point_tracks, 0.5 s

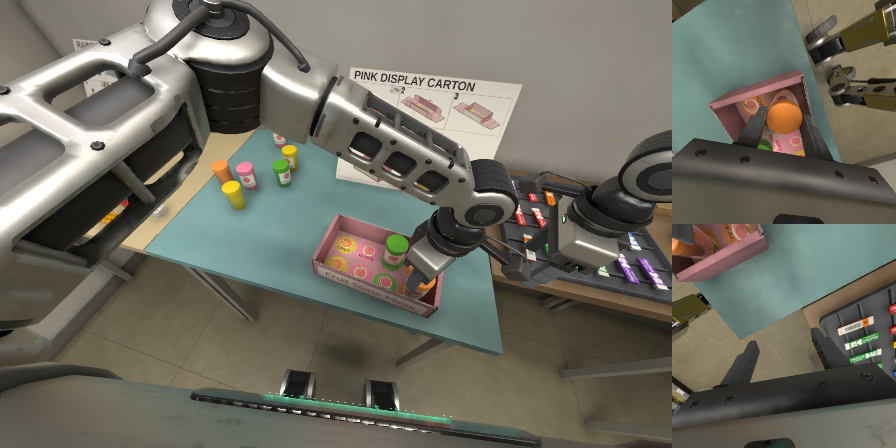R 346 68 396, 0 61 79, 52 -68 52, 73. L 162 96 417, 0 62 78, -80 47 -37, 46. Base. Head 6 52. Camera 481, 0 -61 -79
0: (592.7, 218.6, 0.301)
1: (529.3, 282.7, 0.371)
2: (532.5, 242.3, 0.420)
10: (447.5, 237.8, 0.323)
11: (410.0, 284.7, 0.405)
12: (433.3, 265.0, 0.429)
base: (0.000, 0.000, 0.000)
head: (0.103, 0.909)

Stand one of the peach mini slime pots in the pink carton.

10: (443.4, 243.6, 0.335)
11: (405.1, 290.3, 0.414)
12: (433.1, 266.5, 0.444)
